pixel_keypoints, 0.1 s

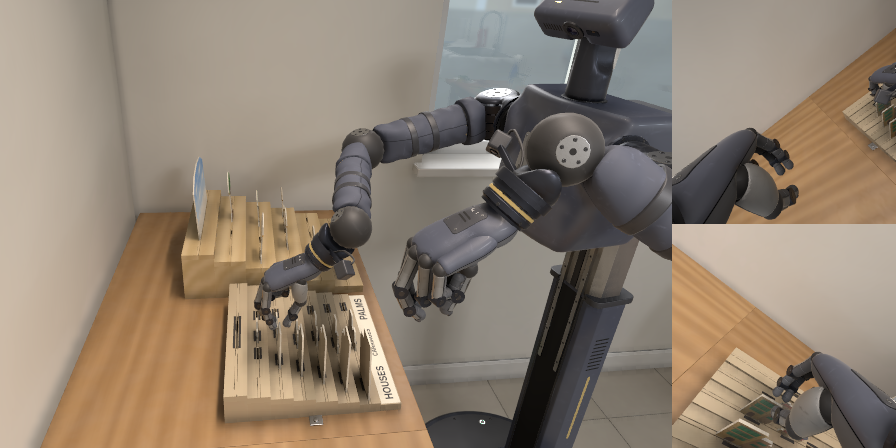R -103 177 948, -14 89 44, -98 -8 -15, 10, tips 15 34 124, 24 58 125, 7 59 125, -10 42 57, -22 41 52. L 112 95 601, -6 89 45, 99 -2 15, 19, tips 15 -30 124, 24 -64 125, 7 -64 125, -10 -40 66, -21 -39 60. Base. Camera 1549, 6 -89 -45

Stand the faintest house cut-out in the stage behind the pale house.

R450531507454615508433614507t500496500i500505500m500504500r500498507l501498506 L610480500t500500500i500501500m500500500l499500500 B500500500
